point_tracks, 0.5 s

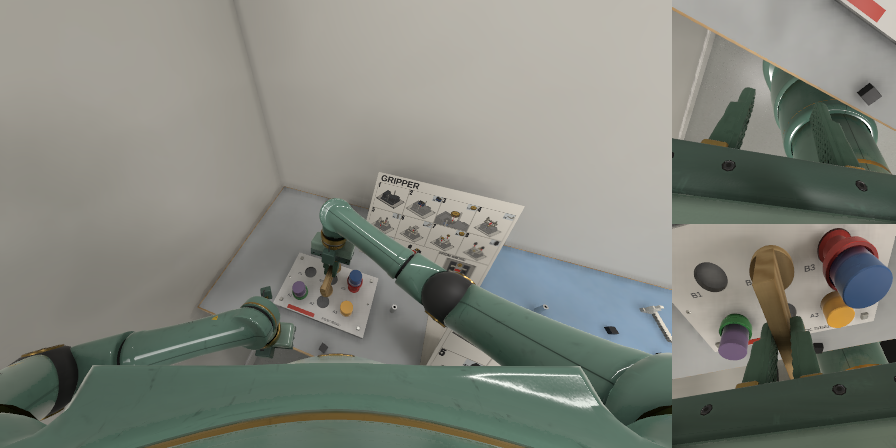R -16 140 663, -8 78 62, 94 26 -21, 13. L -152 308 584, -1 60 80, 100 6 -4, 54. Base. Head 0 53. Camera 738, 0 -60 -80
0: (332.6, 240.5, 0.589)
1: (324.5, 268.5, 0.667)
2: (335.1, 271.9, 0.660)
10: (265.6, 331.2, 0.488)
11: (290.7, 342.1, 0.583)
12: (262.9, 339.8, 0.586)
base: (0.000, 0.000, 0.000)
head: (0.002, 0.926)

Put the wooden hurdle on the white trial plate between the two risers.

0: (328.1, 253.2, 0.612)
1: (322.4, 279.3, 0.689)
2: (328.5, 281.4, 0.685)
10: (265.6, 331.3, 0.488)
11: (290.8, 342.1, 0.583)
12: (262.9, 339.8, 0.586)
head: (0.003, 0.925)
